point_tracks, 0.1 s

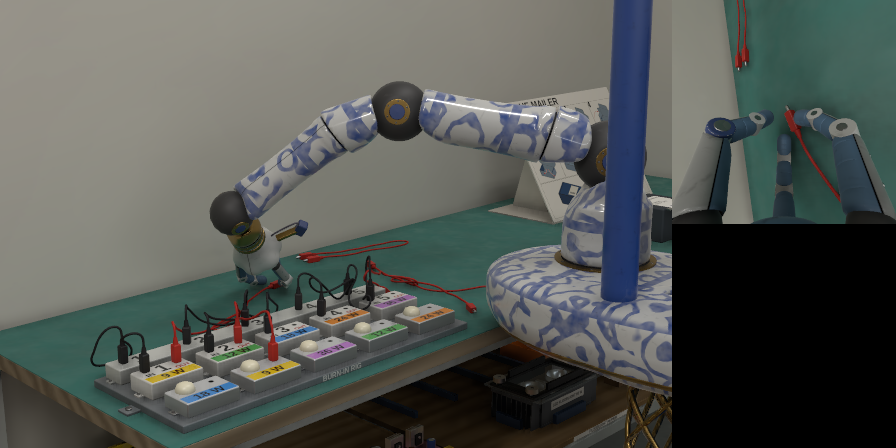R -118 93 1989, 22 44 87, -17 89 -41, 28, tips 0 -22 147, 19 11 147, -19 11 147. Base. Camera 599, -2 -97 -24
0: (253.4, 245.7, 1.885)
1: (274.2, 261.3, 1.999)
2: (269.3, 284.8, 1.979)
3: (0.000, -0.022, 0.147)
4: (0.019, 0.011, 0.147)
5: (-0.019, 0.011, 0.147)
base: (0.000, 0.000, 0.000)

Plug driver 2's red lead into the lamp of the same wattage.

0: (254.8, 251.0, 1.891)
1: (275.3, 266.3, 2.005)
2: (270.4, 289.7, 1.985)
